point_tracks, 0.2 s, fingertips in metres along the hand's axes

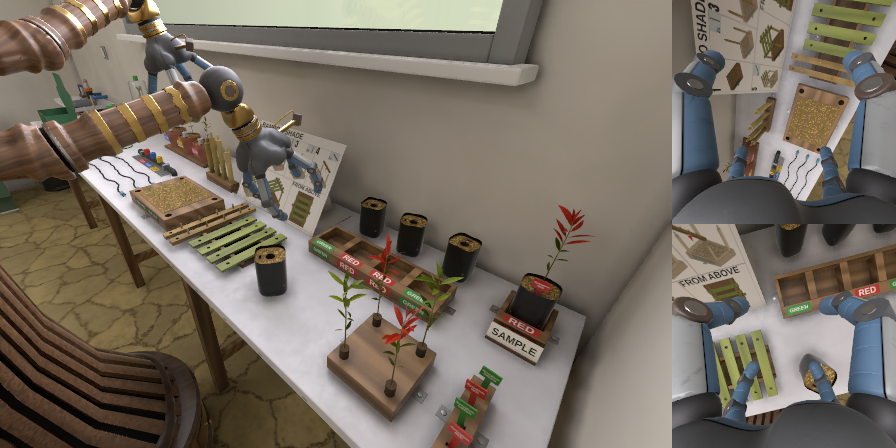R -118 -81 800, 36 63 69, -14 77 -63, 132, tips 0 -76 179, 76 0 179, 0 76 179, -75 0 179. L -410 -349 916, 27 73 63, 26 58 -78, 195, tips 0 110 179, 110 0 179, 0 -110 179, -110 0 179. Base. Camera 561, 2 -85 -53
0: (264.1, 154.2, 0.717)
1: (295.3, 171.3, 0.847)
2: (281.1, 213.5, 0.752)
3 thumb: (0.000, -0.076, 0.179)
4 index: (0.076, 0.000, 0.179)
5 middle: (0.000, 0.076, 0.179)
6 ring: (-0.075, 0.000, 0.179)
10: (169.4, 59.4, 0.841)
11: (190.5, 114.5, 0.833)
12: (197.1, 93.5, 1.000)
13 thumb: (0.000, 0.110, 0.179)
14 index: (0.110, 0.000, 0.179)
15 middle: (0.000, -0.110, 0.179)
16 ring: (-0.110, 0.000, 0.179)
base: (0.000, 0.000, 0.000)

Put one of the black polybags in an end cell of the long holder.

0: (264.3, 154.5, 0.716)
1: (295.4, 171.4, 0.846)
2: (281.2, 213.8, 0.751)
6 ring: (-0.076, 0.000, 0.179)
10: (169.5, 59.2, 0.839)
11: (190.6, 114.5, 0.831)
12: (197.2, 93.3, 0.998)
base: (-0.002, -0.054, 0.056)
